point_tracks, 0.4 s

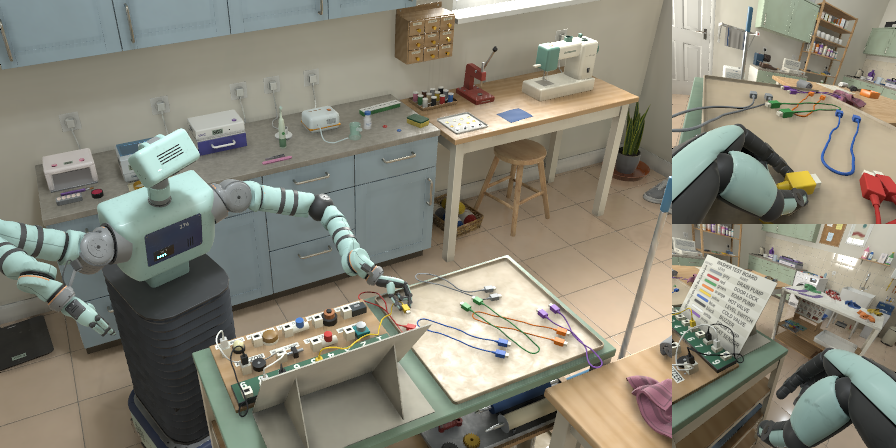R -549 251 1601, 41 54 74, 64 41 -65, 16, tips 12 20 104, 13 59 105, 6 36 62. L 206 247 1994, 28 88 -39, -95 20 -25, 6, tips 14 -26 104, 13 -53 105, 5 -37 59. Base. Camera 1320, -2 -84 -55
0: (72.8, 304.5, 1.513)
1: (104.6, 323.1, 1.613)
2: (110.7, 330.6, 1.589)
3: (0.012, 0.020, 0.104)
4: (0.013, 0.059, 0.105)
5: (0.006, 0.036, 0.062)
10: (390.6, 269.1, 2.041)
11: (399.3, 306.0, 1.991)
12: (407.3, 304.1, 1.997)
13: (0.014, -0.026, 0.104)
14: (0.013, -0.053, 0.105)
15: (0.005, -0.037, 0.059)
base: (0.000, 0.000, 0.000)

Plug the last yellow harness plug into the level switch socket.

0: (72.7, 304.5, 1.513)
1: (104.6, 323.0, 1.613)
2: (110.6, 330.6, 1.589)
3: (0.013, 0.020, 0.104)
4: (0.012, 0.060, 0.106)
5: (0.006, 0.037, 0.062)
10: (390.9, 263.5, 2.029)
11: (400.5, 300.3, 1.979)
12: (406.7, 298.8, 1.984)
13: (0.014, -0.032, 0.103)
14: (0.014, -0.048, 0.104)
15: (0.005, -0.037, 0.056)
